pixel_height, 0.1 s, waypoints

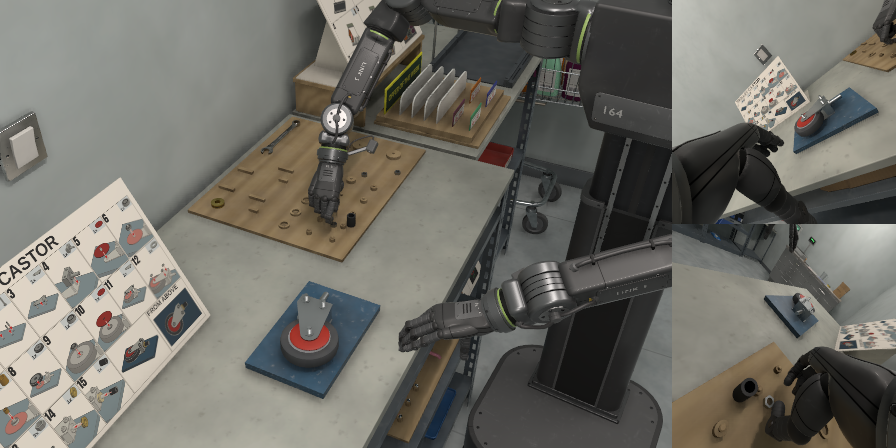R -8 904 1202, 0 100 0, -24 0 -97, 12, tips 14 22 90, 14 57 92, 5 36 63, -8 33 55, -18 32 50. L 152 821 761, -29 96 3, 95 29 -11, 81, tips 13 10 103, 18 -89 104, 3 -90 105, -11 -90 102, -24 -88 86. Base. Camera 938, 0 61 79, 100 0 0

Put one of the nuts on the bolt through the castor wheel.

R331221021500501500499t500500500i500500500m500500500r500500500l500500500 L433345117 B500500500
